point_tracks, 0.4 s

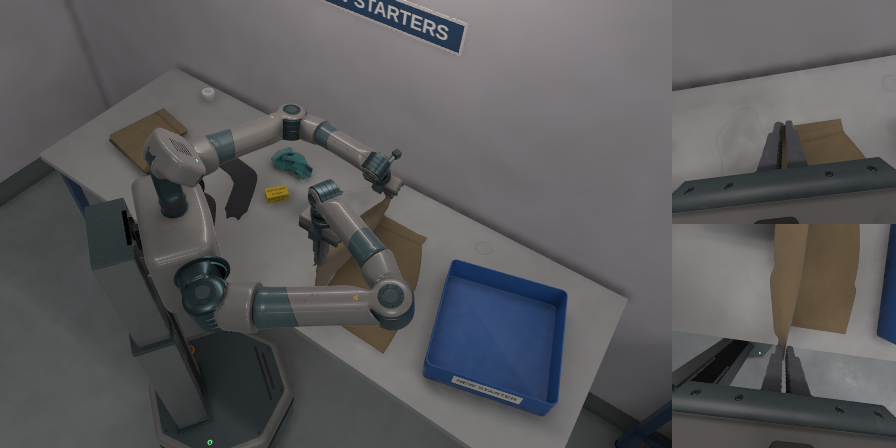R -46 102 1561, -7 68 73, 81 46 -35, 7. L 191 -108 1895, 26 28 93, 81 47 -36, 8. Base. Camera 1565, 2 -63 -78
0: (321.1, 230.7, 1.473)
1: (315.5, 255.8, 1.566)
2: (322.8, 260.3, 1.557)
10: (383.0, 180.8, 1.784)
11: (392.1, 194.4, 1.890)
12: (385.5, 190.9, 1.900)
base: (0.000, 0.000, 0.000)

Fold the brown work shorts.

0: (312.3, 224.3, 1.480)
1: (306.9, 249.5, 1.573)
2: (314.3, 254.1, 1.564)
10: (378.9, 177.8, 1.788)
11: (387.7, 191.4, 1.895)
12: (381.9, 188.3, 1.903)
